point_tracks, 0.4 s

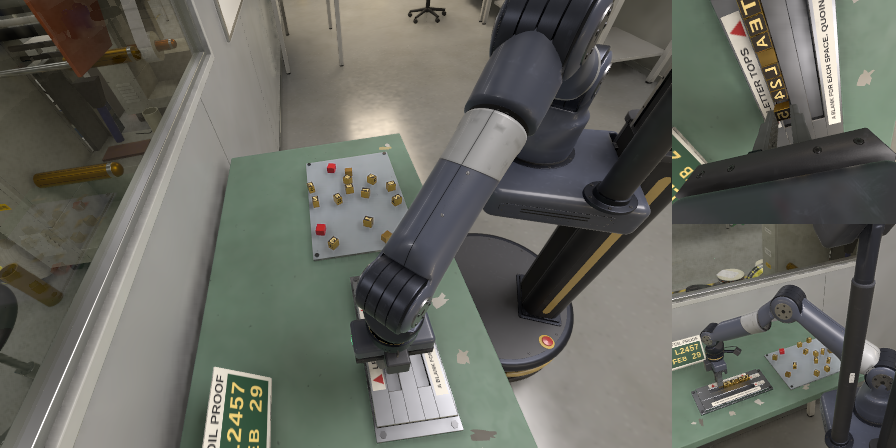R 90 224 524, 11 65 75, 99 -16 -1, 20. Base. Camera 594, -10 -65 -75
0: (390.5, 328.8, 0.434)
1: (377.2, 359.7, 0.524)
2: (400.9, 356.0, 0.524)
base: (0.000, 0.000, 0.000)

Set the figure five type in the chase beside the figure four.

0: (390.0, 332.0, 0.446)
1: (382.8, 360.8, 0.536)
2: (394.5, 358.9, 0.536)
